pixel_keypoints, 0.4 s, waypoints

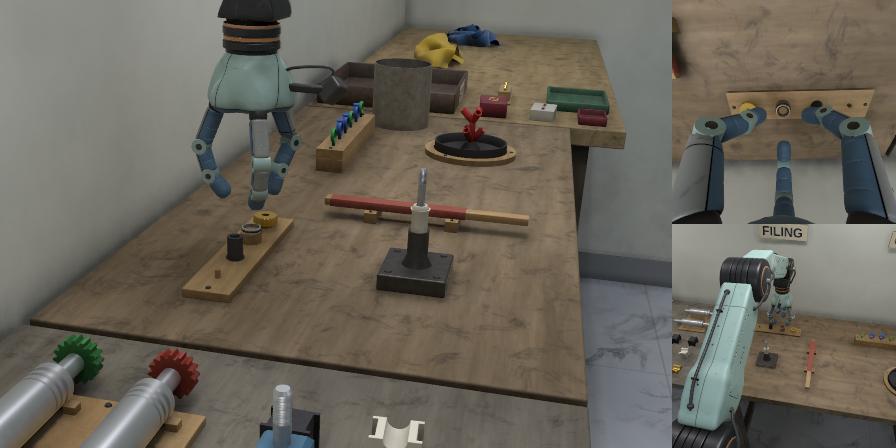R -93 -39 970, -4 94 33, -70 21 -68, 47, tips 0 -31 146, 27 16 146, -27 15 146. Camera 1168, 4 -94 -34

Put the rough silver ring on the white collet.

R416305507435458503395474510t500505500i496498500m504498500
